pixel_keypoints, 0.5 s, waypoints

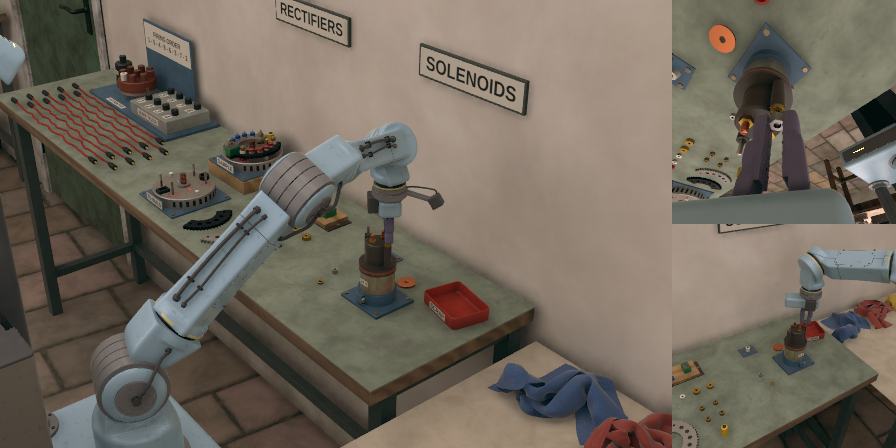R 105 24 1844, 1 88 48, 5 47 -88, 11. Camera 1080, -1 -88 -48

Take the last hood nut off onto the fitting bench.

R556425490556503489555512491
